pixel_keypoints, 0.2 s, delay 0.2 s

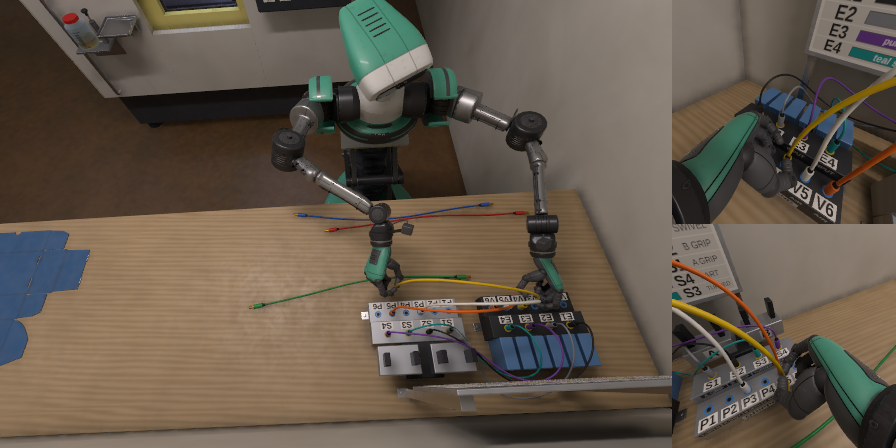R 167 183 887, 56 71 43, -64 70 -32, 0, tips 18 37 107, 20 53 108, 6 46 62, -10 43 56, -22 42 51. L 538 219 888, -44 80 41, -74 -58 33, 13, tips 17 -27 106, 17 -67 108, 6 -43 74, -10 -40 66, -22 -40 58. Base. Camera 1003, -5 -45 -89

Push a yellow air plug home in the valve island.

R522562496547602493542610494t501512493i501489493m500500499r500500500l501500499 L705550492669592497676600499t500500500i500500500m500500500r500500500l501500501 B500500500
